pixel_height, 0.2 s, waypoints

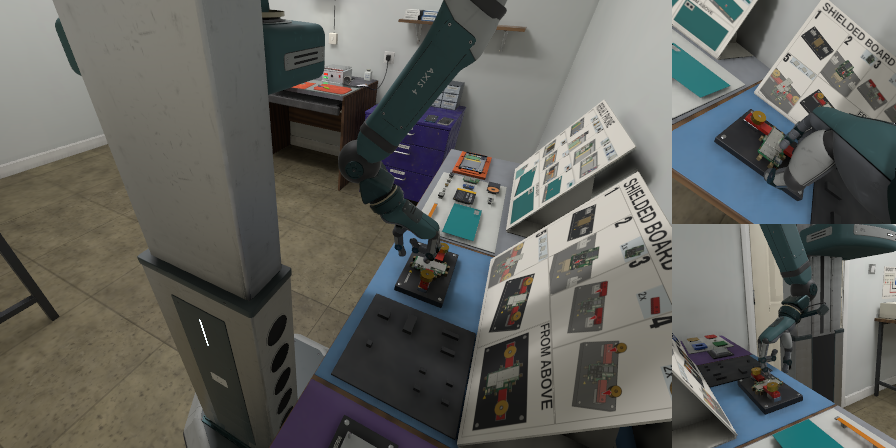R 182 435 507, 11 99 10, 89 -6 -45, 22, tips 15 20 124, 15 72 125, 6 43 74. Base. Camera 483, 2 58 81, 100 -4 0

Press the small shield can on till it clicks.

R416255048501501502502t499499500i500502501m500500501 B500500500
